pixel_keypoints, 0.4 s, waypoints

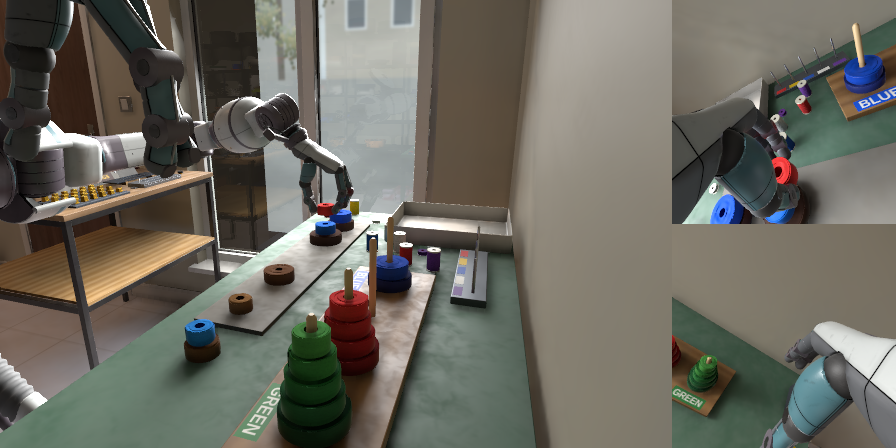R -174 -60 311, 1 96 29, 94 9 -32, 119, tips 21 -14 152, 30 130 154, 6 130 155. L -26 -45 1092, 1 96 29, -100 -2 9, 37, tips 22 -28 153, 30 -84 154, 5 -87 155. Base. Camera 1246, -1 -96 -29

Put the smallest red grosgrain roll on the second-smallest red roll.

R225114499t500500500 L491397395482477400501477398t501488498i500505499m500506499 B500500500
